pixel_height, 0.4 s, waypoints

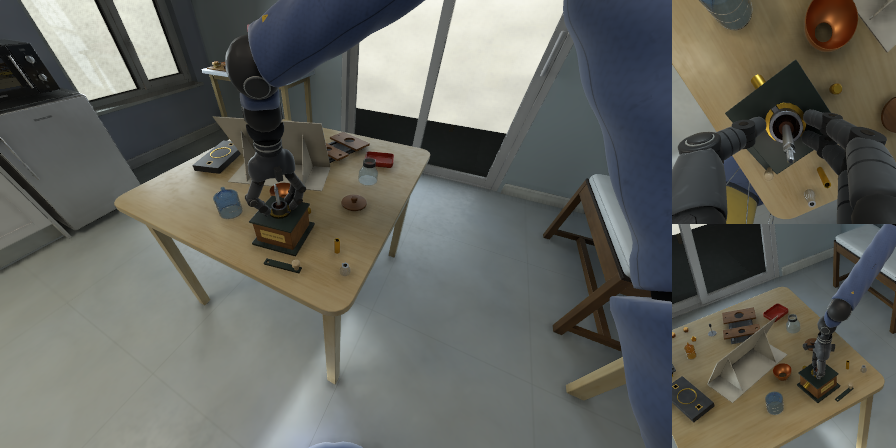R -161 435 553, -6 99 13, 85 -2 53, 48, tips 0 -35 176, 15 35 177, -15 35 177. Base. Camera 554, 0 68 74, 100 0 0

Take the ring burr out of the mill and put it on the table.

R277204119500500500496t500502501i500497500m500497501 B500500500
